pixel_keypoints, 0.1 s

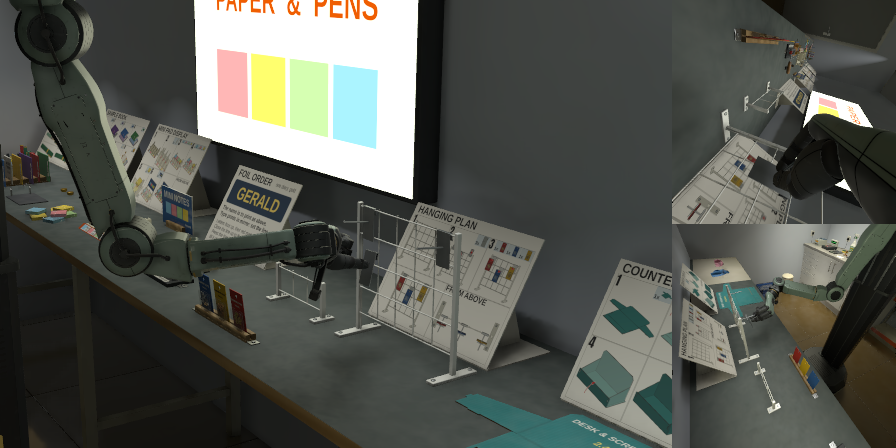R 49 83 2058, 75 25 62, -58 -21 79, 0, tips 19 47 148, 22 66 150, 8 53 82, -13 49 74. Base. Camera 796, 1 -97 -25

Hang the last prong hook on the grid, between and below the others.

R493530491538551491533548491t500504499i501496499m500500500r500499501
